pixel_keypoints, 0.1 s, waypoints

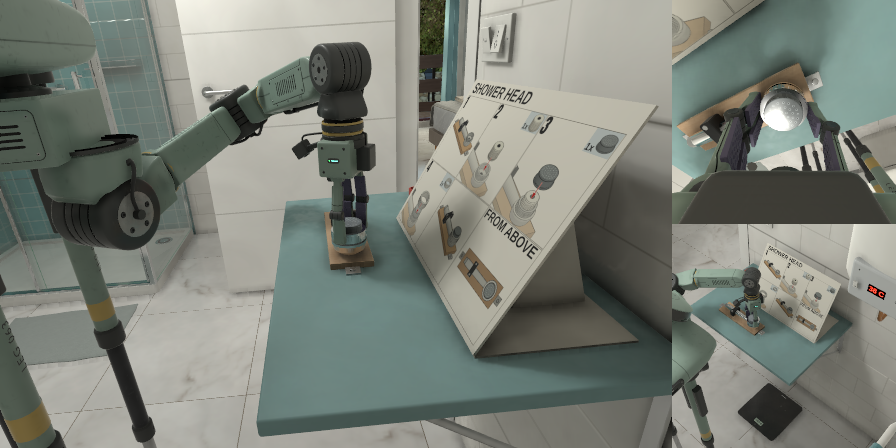R 19 3 690, 6 92 39, -38 38 -84, 56. Camera 327, -6 -92 -38

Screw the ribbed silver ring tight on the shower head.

R508394500523481522497521474
